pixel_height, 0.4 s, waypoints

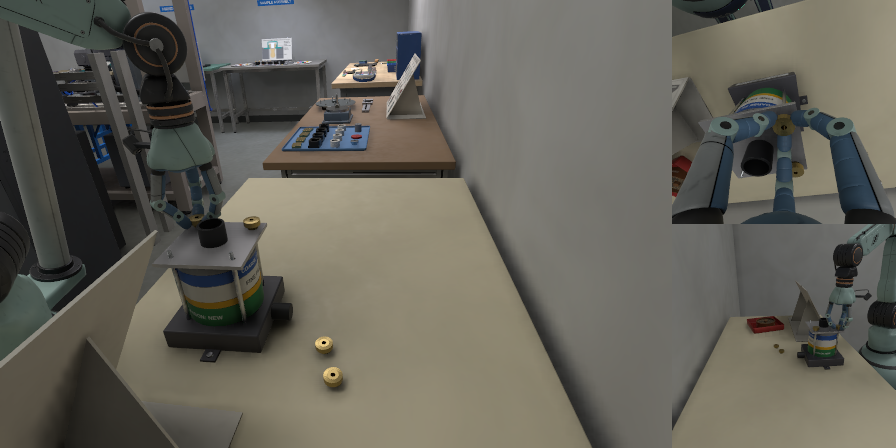R -237 264 540, 0 100 0, 75 1 66, 19, tips 0 -18 145, 15 8 145, -15 9 146. Base. Camera 431, -2 47 88, 100 5 0

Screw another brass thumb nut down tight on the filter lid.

R195216167500609500485t500520489i475486483m527483480 B500500500
